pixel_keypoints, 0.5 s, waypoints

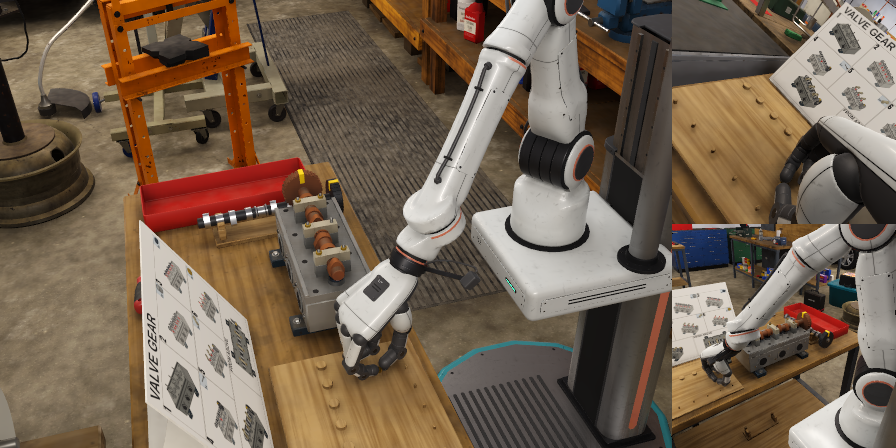R 72 253 1313, 5 83 56, -85 33 -41, 0, tips 25 54 154, 26 79 157, 9 62 99, -14 58 88, -30 56 80. Base. Camera 958, -5 -83 -56

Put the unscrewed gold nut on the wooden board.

R538637500544712500534719500t500502499i500498499m500500500r500500500l500501500 B500500500
